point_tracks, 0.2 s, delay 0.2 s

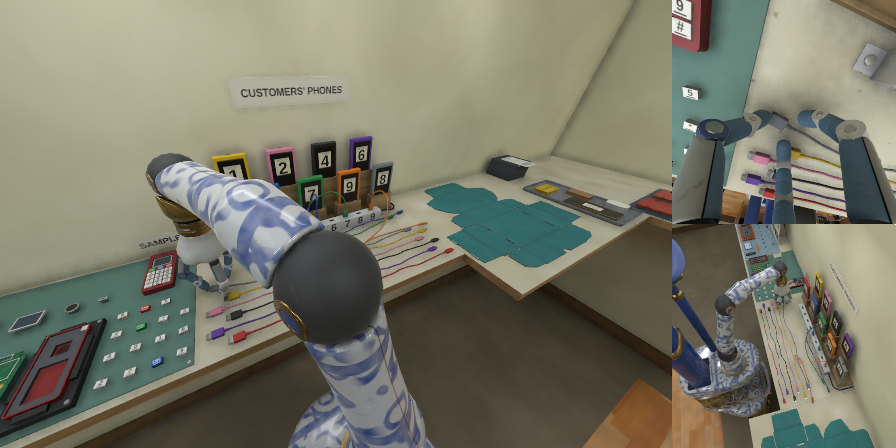R -267 130 505, -3 82 57, 96 -13 25, 36, tips 0 -26 147, 22 13 147, -22 13 147. Base. Head -26 35. Camera 416, 0 -82 -57
0: (200.3, 239.2, 0.437)
1: (203.0, 283.3, 0.498)
2: (230.0, 278.4, 0.512)
3: (0.000, -0.026, 0.147)
4: (0.022, 0.013, 0.147)
5: (-0.022, 0.013, 0.147)
base: (0.000, 0.000, 0.000)
head: (-0.456, 0.607)

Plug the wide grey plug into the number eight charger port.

0: (201.3, 240.7, 0.439)
1: (204.0, 284.4, 0.500)
2: (230.7, 279.5, 0.514)
3: (0.000, -0.025, 0.146)
5: (-0.022, 0.012, 0.147)
